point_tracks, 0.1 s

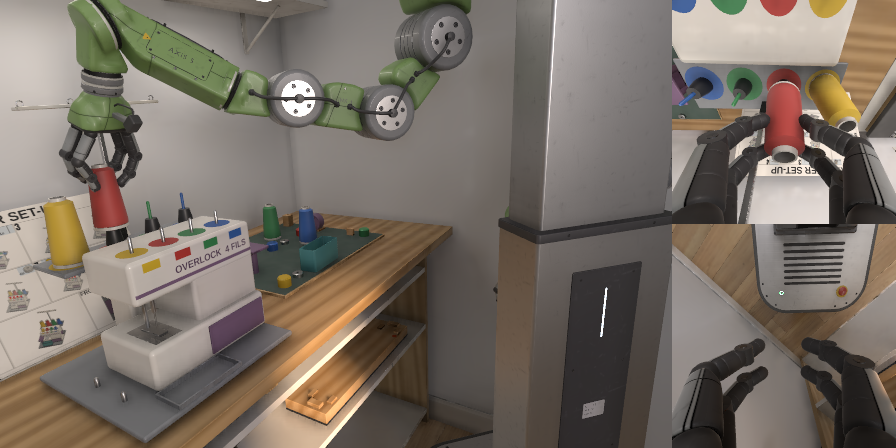R 504 224 1228, 7 96 28, -97 13 -20, 40, tips 18 -28 146, 18 28 147, -18 28 147, -18 -28 147. L -407 -80 769, -23 88 42, -54 24 -80, 30, tips 19 23 146, 18 -23 146, -18 -19 145, -18 20 145. Base. Camera 1236, -7 -96 -27
0: (518.5, 263.3, 1.194)
1: (526.1, 301.8, 1.233)
2: (506.9, 305.3, 1.222)
3: (0.018, -0.028, 0.146)
4: (0.018, 0.028, 0.147)
5: (-0.018, 0.028, 0.147)
6: (-0.018, -0.028, 0.147)
10: (101.5, 108.9, 0.718)
11: (86.9, 179.3, 0.749)
12: (114.6, 174.7, 0.789)
13: (0.019, 0.023, 0.146)
14: (0.018, -0.023, 0.146)
15: (-0.018, -0.019, 0.145)
16: (-0.018, 0.020, 0.145)
base: (0.000, 0.000, 0.000)

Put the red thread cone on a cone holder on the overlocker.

0: (518.5, 263.3, 1.194)
1: (526.2, 301.8, 1.233)
2: (506.9, 305.4, 1.221)
10: (105.4, 124.4, 0.725)
11: (94.9, 192.7, 0.762)
12: (114.0, 189.0, 0.790)
13: (0.019, 0.009, 0.141)
14: (0.019, -0.002, 0.138)
15: (-0.017, -0.006, 0.140)
16: (-0.017, 0.006, 0.141)
